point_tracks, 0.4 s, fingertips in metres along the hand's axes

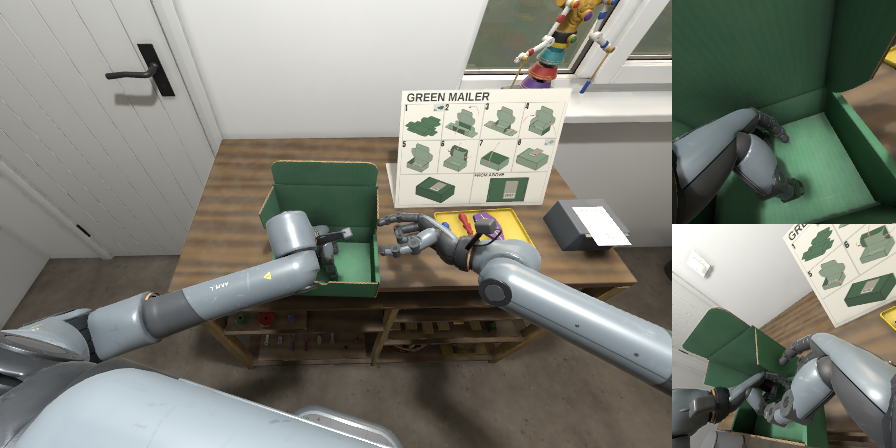R 101 28 589, -97 18 19, 4 -59 81, 40, tips 17 8 124, 27 86 125, 6 44 75, -13 40 66. L -9 87 695, 33 72 61, 11 62 -78, 38, tips 17 -8 124, 27 -83 125, 6 -44 75, -13 -41 67. Base. Head 15 52. Camera 1405, 0 -62 -79
0: (447.2, 226.0, 0.567)
1: (386.9, 246.6, 0.565)
2: (384.0, 227.8, 0.614)
3 thumb: (0.017, 0.008, 0.124)
4 index: (0.027, 0.086, 0.125)
5 middle: (0.006, 0.044, 0.075)
6 ring: (-0.013, 0.040, 0.066)
10: (312.3, 223.5, 0.621)
11: (332.4, 269.0, 0.672)
12: (330.1, 251.3, 0.718)
13 thumb: (0.017, -0.008, 0.124)
14 index: (0.027, -0.083, 0.125)
15 middle: (0.006, -0.044, 0.075)
16 ring: (-0.013, -0.041, 0.067)
base: (0.000, 0.000, 0.000)
head: (0.262, 0.908)

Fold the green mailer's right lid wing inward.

0: (431.0, 211.4, 0.579)
1: (371.9, 231.2, 0.578)
2: (370.3, 214.7, 0.624)
3 thumb: (0.016, 0.009, 0.124)
4 index: (0.027, 0.082, 0.125)
10: (312.4, 226.6, 0.635)
11: (331.8, 273.3, 0.679)
12: (329.0, 254.1, 0.732)
14 index: (0.029, -0.099, 0.124)
16 ring: (-0.013, -0.040, 0.067)
